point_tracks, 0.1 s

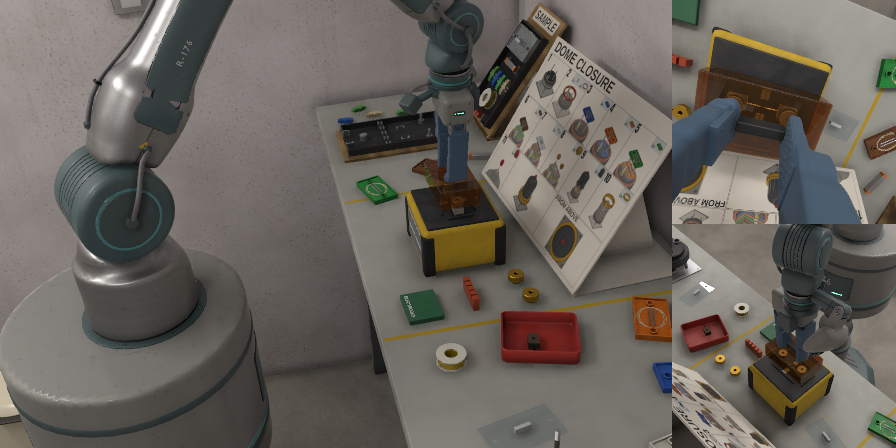R 188 -105 1336, 7 79 61, -14 -60 79, 39. Camera 806, -10 -84 -53
0: (448.4, 96.6, 1.263)
1: (452.0, 169.7, 1.313)
2: (443.1, 150.9, 1.359)

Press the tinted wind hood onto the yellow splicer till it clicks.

0: (448.6, 102.0, 1.268)
1: (451.9, 173.1, 1.322)
2: (444.4, 157.4, 1.361)
